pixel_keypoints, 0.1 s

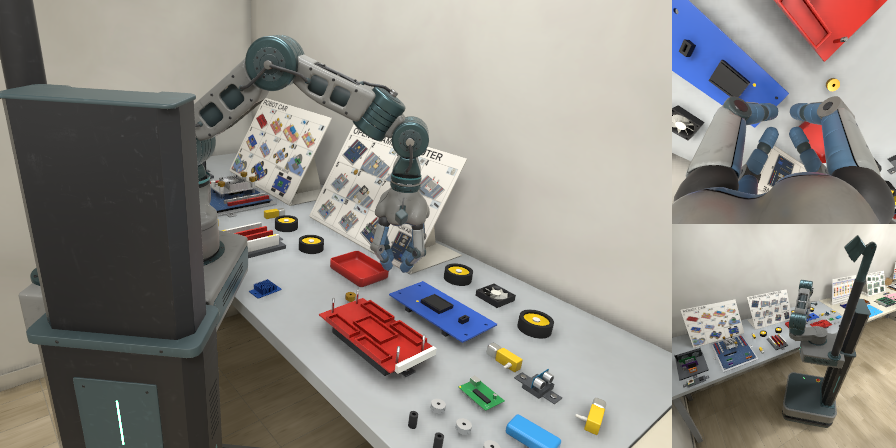R 129 75 1046, -5 92 39, -58 -34 74, 29, tips 0 -24 157, 24 0 157, 0 24 157, -24 0 157. Base. Camera 558, 5 -92 -39

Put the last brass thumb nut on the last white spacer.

R565472500567558502553546498t500500500i500500500m500500500r500500500 B451497569
